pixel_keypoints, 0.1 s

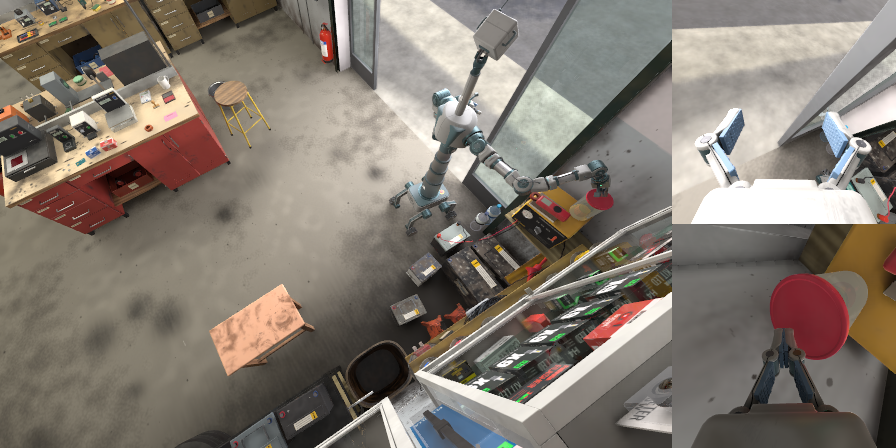R 1463 -165 1570, 67 53 52, -62 0 79, 0. L 1166 -937 2357, 91 19 38, 6 83 -56, 96. Base. Camera 2791, -9 -40 -91

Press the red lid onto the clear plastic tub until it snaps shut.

R767435494770455502765455501 L630321500643335500638322500 B500500500
